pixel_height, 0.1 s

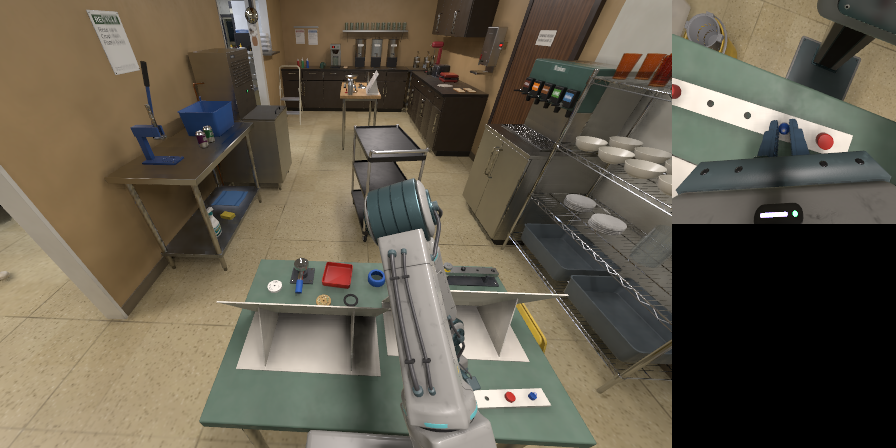R 281 765 262, 14 94 -31, -91 0 -41, 15. Base. Camera 795, 0 61 80, 100 0 0

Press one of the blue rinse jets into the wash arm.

R444396034500500500485
